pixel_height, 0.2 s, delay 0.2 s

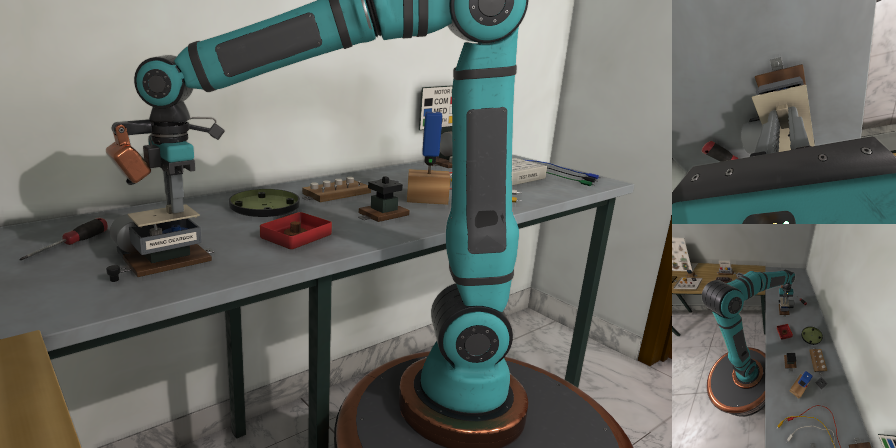R -293 327 994, 0 100 0, 56 0 -83, 14. Camera 435, 1 34 94, 100 -2 0

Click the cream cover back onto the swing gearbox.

R174209097500500500486
